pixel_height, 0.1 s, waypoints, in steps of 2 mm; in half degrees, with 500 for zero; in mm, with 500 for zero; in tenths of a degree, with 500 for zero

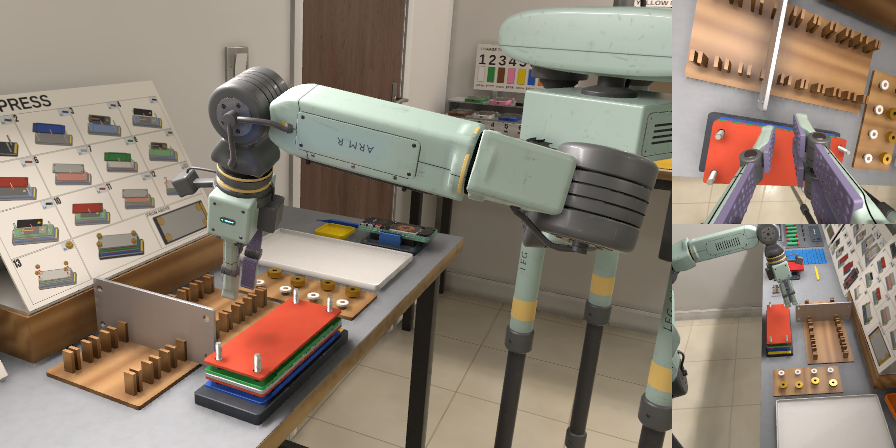R -119 325 759, -12 95 29, 26 -26 93, 18. Base. Camera 1306, 1 31 95, 100 -3 0

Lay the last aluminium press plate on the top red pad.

R221278491487508496500 B500500500
